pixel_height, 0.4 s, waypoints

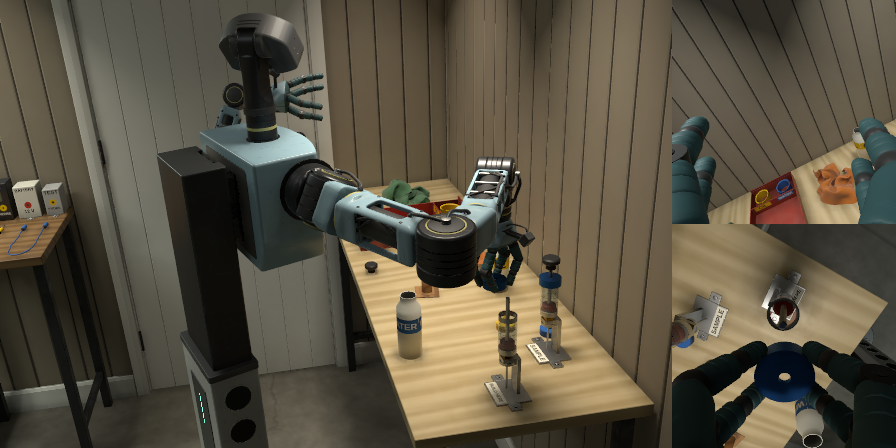R 268 648 1239, 1 100 0, -82 1 -57, 25, tips 19 -20 131, 19 22 131, -19 22 131, -19 -22 131. L -77 387 1862, 100 7 -1, -4 43 -90, 112, tips 19 66 131, 19 -66 131, -19 -66 131, -19 66 131. Base. Camera 902, -3 38 93, 100 8 0

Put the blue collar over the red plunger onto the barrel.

R506286248500500500485t500513496i501479492m501477492r501520493 L317096515
